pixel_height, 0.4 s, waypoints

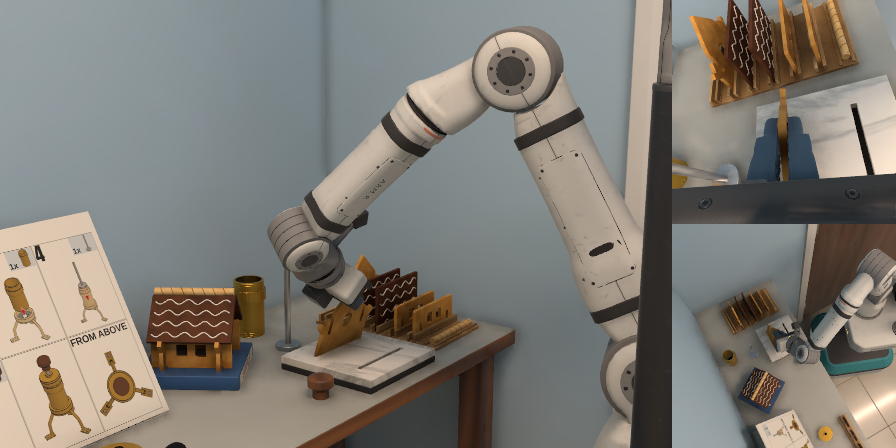R 21 464 1508, 33 60 73, 75 30 -59, 6. Camera 568, 0 22 97, 100 1 0

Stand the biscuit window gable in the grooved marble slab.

R343296104488500485501
